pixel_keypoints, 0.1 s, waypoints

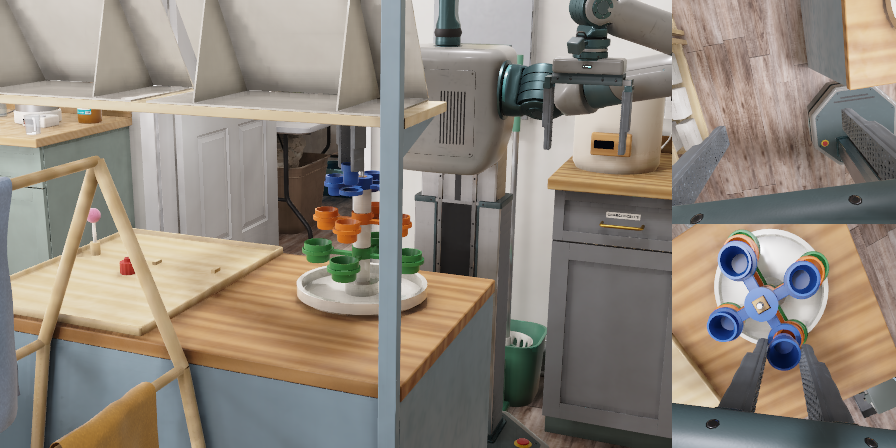R 28 -114 1743, 1 97 25, 48 22 -85, 36. L 475 -150 1784, 0 97 26, -91 -10 40, 128. Base. Camera 618, 0 -97 -26

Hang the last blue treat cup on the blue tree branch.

R514335504511428495517431513 L749288500707378500785386500 B500499500
